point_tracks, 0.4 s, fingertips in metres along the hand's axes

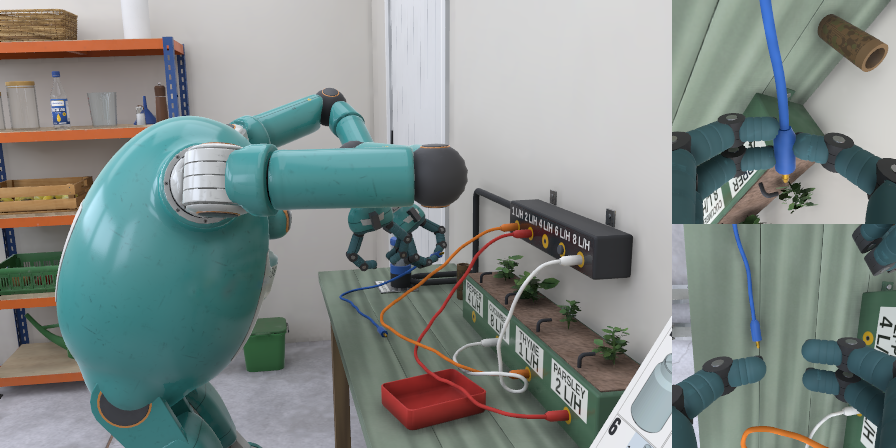R 97 83 1296, 26 88 41, 93 -34 13, 24, tips 0 -21 130, 12 20 131, -12 20 131. L 226 80 1422, 61 79 9, 66 -57 48, 7, tips 0 13 128, 12 -11 129, -12 -11 129. Base. Camera 497, -3 -98 -20
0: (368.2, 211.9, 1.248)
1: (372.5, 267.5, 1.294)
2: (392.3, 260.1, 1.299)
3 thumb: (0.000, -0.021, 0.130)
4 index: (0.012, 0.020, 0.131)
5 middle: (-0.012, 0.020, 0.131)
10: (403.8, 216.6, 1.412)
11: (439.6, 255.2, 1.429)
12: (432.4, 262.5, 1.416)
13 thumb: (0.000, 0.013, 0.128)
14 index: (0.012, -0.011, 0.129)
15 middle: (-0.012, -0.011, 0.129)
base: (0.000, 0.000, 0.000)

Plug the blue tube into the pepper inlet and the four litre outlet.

0: (377.9, 236.5, 1.293)
1: (370.2, 293.8, 1.316)
2: (390.4, 291.1, 1.325)
5 middle: (-0.012, 0.021, 0.131)
10: (403.8, 216.6, 1.412)
11: (438.7, 256.1, 1.427)
12: (433.4, 261.4, 1.418)
13 thumb: (0.000, 0.000, 0.120)
14 index: (0.012, 0.000, 0.124)
15 middle: (-0.012, 0.000, 0.123)
